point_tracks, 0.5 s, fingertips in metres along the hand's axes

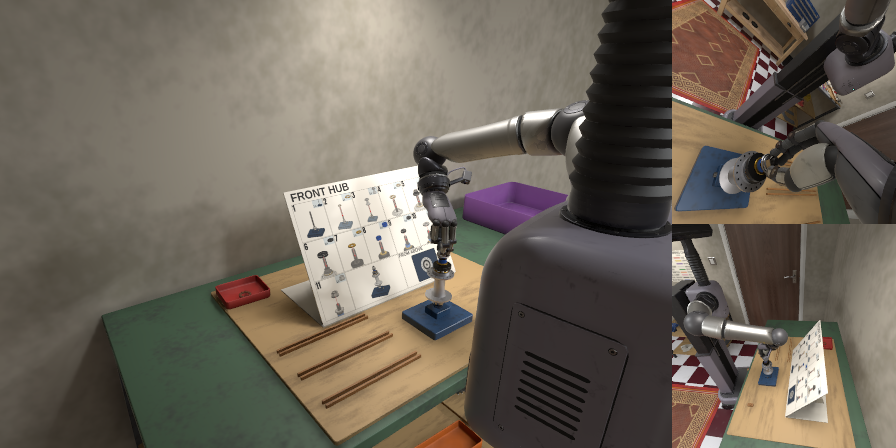R 217 50 861, 0 93 37, 6 37 -93, 9, tips 11 27 104, 21 48 106, 5 49 106, -8 34 54. Base. Camera 549, -1 -93 -37
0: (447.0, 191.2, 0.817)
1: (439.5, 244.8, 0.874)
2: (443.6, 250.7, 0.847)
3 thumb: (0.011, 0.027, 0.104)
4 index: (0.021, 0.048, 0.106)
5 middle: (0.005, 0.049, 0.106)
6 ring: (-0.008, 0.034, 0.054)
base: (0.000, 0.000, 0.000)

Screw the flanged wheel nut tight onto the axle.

0: (447.2, 191.4, 0.818)
1: (445.3, 246.5, 0.868)
2: (438.4, 248.8, 0.858)
3 thumb: (0.015, 0.045, 0.099)
4 index: (0.018, 0.038, 0.102)
5 middle: (0.005, 0.039, 0.101)
6 ring: (-0.008, 0.034, 0.050)
